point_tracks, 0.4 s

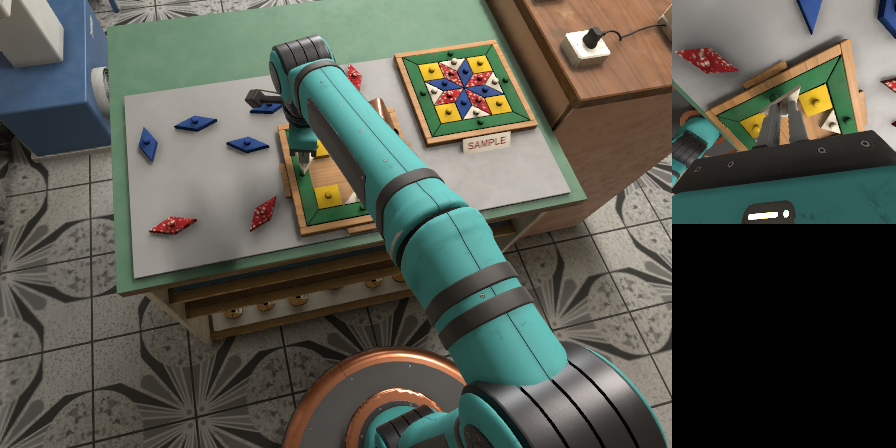R -61 -137 868, -6 41 91, 0 -91 41, 12. Base. Camera 815, 5 -41 -91
0: (302.6, 112.8, 0.759)
1: (303.0, 159.2, 0.862)
2: (303.4, 145.1, 0.875)
base: (0.000, 0.000, 0.000)

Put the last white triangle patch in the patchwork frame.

0: (315.7, 121.3, 0.766)
1: (314.4, 163.8, 0.871)
2: (316.2, 155.1, 0.879)
